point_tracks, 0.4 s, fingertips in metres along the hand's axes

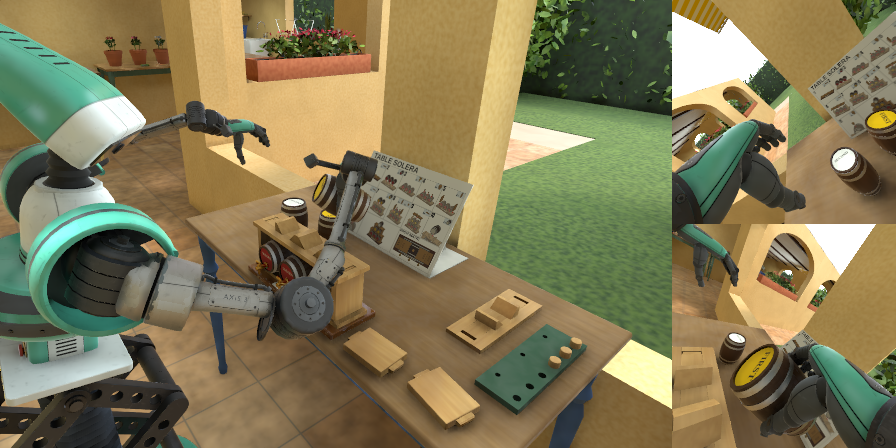R 15 -73 1113, -15 65 74, 11 -74 67, 88, tips 16 -5 125, 21 98 125, 4 97 125, -13 96 122, -28 93 108. L -252 -224 1338, 22 65 73, -68 64 -37, 81, tips 15 1 125, 21 -95 126, 4 -95 126, -13 -95 122, -27 -95 107. Base. Camera 712, 2 -90 -44
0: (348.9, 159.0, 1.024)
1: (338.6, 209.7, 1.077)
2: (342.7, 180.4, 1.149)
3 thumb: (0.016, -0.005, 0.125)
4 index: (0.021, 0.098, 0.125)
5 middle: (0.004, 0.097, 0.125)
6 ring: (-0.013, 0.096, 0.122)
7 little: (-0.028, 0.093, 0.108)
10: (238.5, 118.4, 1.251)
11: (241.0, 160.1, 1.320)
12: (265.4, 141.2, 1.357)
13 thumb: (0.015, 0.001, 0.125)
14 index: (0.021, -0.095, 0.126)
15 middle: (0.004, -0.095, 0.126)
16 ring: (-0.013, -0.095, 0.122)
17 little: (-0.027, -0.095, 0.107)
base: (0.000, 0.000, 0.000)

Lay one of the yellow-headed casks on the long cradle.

0: (326.7, 148.4, 1.031)
1: (328.7, 199.9, 1.078)
2: (323.5, 178.1, 1.145)
3 thumb: (0.016, 0.040, 0.125)
4 index: (0.020, 0.071, 0.126)
5 middle: (0.004, 0.081, 0.124)
6 ring: (-0.012, 0.089, 0.122)
10: (238.3, 118.4, 1.251)
11: (240.9, 160.0, 1.320)
12: (265.3, 141.1, 1.357)
16 ring: (-0.013, -0.096, 0.122)
17 little: (-0.027, -0.095, 0.108)
